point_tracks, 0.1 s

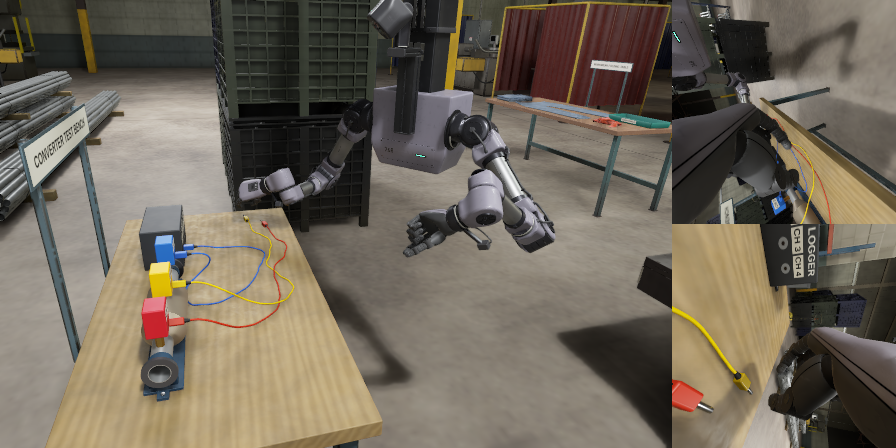R -349 -79 1771, -30 34 89, -94 3 -33, 17, tips 15 24 125, 22 69 125, 5 43 74, -11 40 66, -27 38 59. L 183 67 1153, -80 59 6, 7 20 -98, 17, tips 15 -24 124, 22 -69 126, 5 -43 74, -11 -40 66, -27 -38 60. Base. Camera 708, 2 -92 -39
0: (249.7, 190.5, 1.664)
1: (250.2, 202.7, 1.777)
2: (240.5, 202.9, 1.764)
3: (0.015, 0.024, 0.125)
4: (0.022, 0.069, 0.125)
5: (0.005, 0.043, 0.074)
6: (-0.011, 0.040, 0.066)
7: (-0.027, 0.038, 0.059)
10: (446.2, 221.6, 1.146)
11: (409.0, 251.5, 1.135)
12: (405.8, 247.8, 1.171)
13: (0.015, -0.024, 0.124)
14: (0.022, -0.069, 0.126)
15: (0.005, -0.043, 0.074)
16: (-0.011, -0.040, 0.066)
17: (-0.027, -0.038, 0.060)
base: (0.000, 0.000, 0.000)

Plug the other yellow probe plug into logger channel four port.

0: (250.0, 194.0, 1.673)
1: (250.2, 206.2, 1.785)
2: (240.5, 206.1, 1.773)
3: (0.015, 0.024, 0.124)
4: (0.023, 0.068, 0.125)
5: (0.005, 0.043, 0.073)
10: (446.2, 221.6, 1.146)
11: (409.0, 251.5, 1.135)
12: (405.7, 247.7, 1.172)
13: (0.014, -0.024, 0.125)
14: (0.023, -0.069, 0.126)
15: (0.005, -0.043, 0.073)
16: (-0.012, -0.040, 0.065)
17: (-0.027, -0.038, 0.059)
